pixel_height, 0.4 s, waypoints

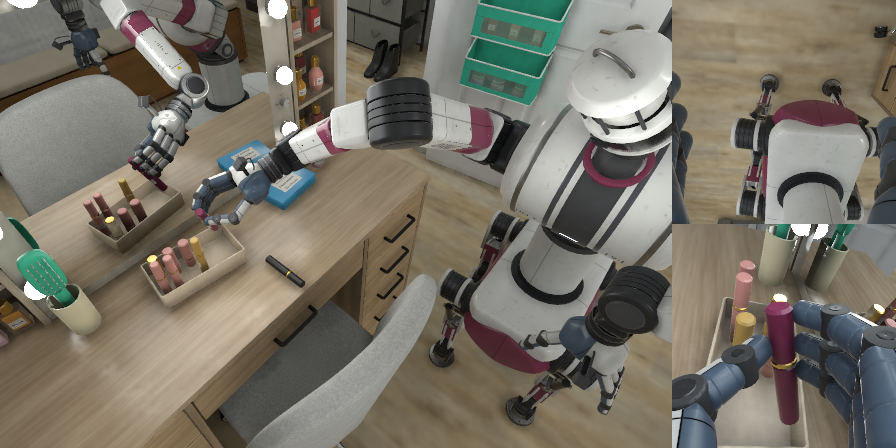R -273 637 612, -80 31 -51, -60 -34 73, 13, tips 0 -17 145, 23 14 147, 0 14 147, -23 14 147. L 410 734 315, 0 100 0, -75 0 66, 126, tips 0 76 145, 23 -74 147, 0 -74 147, -23 -74 147. Camera 778, 0 74 67, 100 0 0

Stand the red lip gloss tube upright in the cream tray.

R202209137467529507487t500511496i500495498m500495498r500495498 L565368043
